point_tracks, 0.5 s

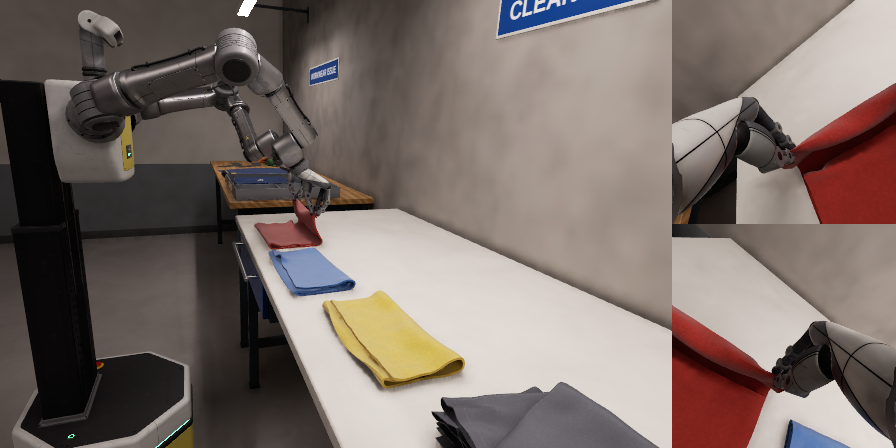R -68 -45 1354, -5 97 24, 94 -3 34, 0, tips 17 40 135, 26 53 136, 8 56 138, -11 51 131. L -149 -103 1572, -5 97 24, -94 4 -34, 1, tips 17 -39 135, 25 -54 136, 7 -59 137, -11 -51 131. Base. Camera 1227, 3 -97 -24
0: (316.0, 173.7, 1.326)
1: (311.8, 209.7, 1.351)
2: (317.5, 209.6, 1.358)
3: (0.017, 0.040, 0.135)
4: (0.026, 0.053, 0.136)
5: (0.008, 0.056, 0.138)
6: (-0.011, 0.051, 0.131)
10: (297.5, 165.2, 1.543)
11: (294.0, 196.4, 1.569)
12: (299.2, 196.3, 1.576)
13: (0.017, -0.039, 0.135)
14: (0.025, -0.054, 0.136)
15: (0.007, -0.059, 0.137)
16: (-0.011, -0.051, 0.131)
base: (0.000, 0.000, 0.000)

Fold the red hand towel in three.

0: (301.1, 178.9, 1.314)
1: (295.7, 215.1, 1.337)
2: (301.5, 215.2, 1.344)
3: (0.021, 0.072, 0.121)
4: (0.020, 0.035, 0.127)
5: (0.006, 0.042, 0.130)
10: (284.6, 169.8, 1.531)
11: (280.2, 201.0, 1.555)
12: (285.3, 201.1, 1.561)
13: (0.021, -0.072, 0.121)
14: (0.020, -0.036, 0.128)
15: (0.006, -0.046, 0.130)
